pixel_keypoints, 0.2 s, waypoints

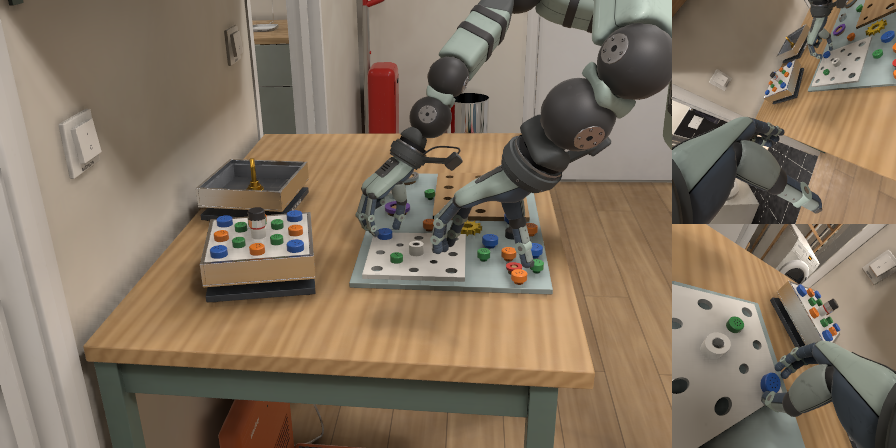R 85 3 1279, 6 91 41, -93 20 -31, 30, tips 13 19 105, 20 61 106, 5 61 105, -9 35 47. L 174 30 854, 5 91 41, 81 20 -55, 81, tips 13 10 103, 18 -89 104, 3 -89 105, -11 -90 102. Base. Camera 563, -5 -91 -40

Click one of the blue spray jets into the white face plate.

R539398494556492495527502494t500496500i500502500m500503500r500498506 L651390500 B500500500
